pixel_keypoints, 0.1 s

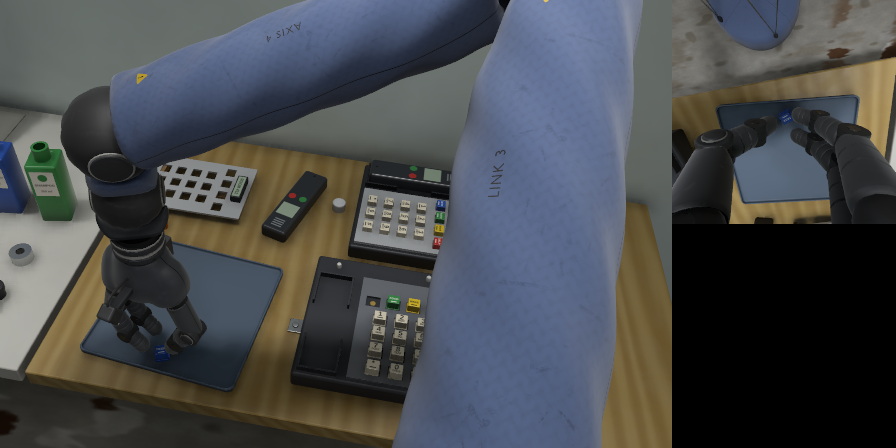R -238 152 885, -6 70 71, -92 -32 24, 17, tips 0 -20 176, 15 19 178, -15 20 179. Base. Camera 806, 6 -70 -71

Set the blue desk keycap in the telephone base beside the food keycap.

R315592512340684511314667512t500500500i500500500m500500500 B500500500
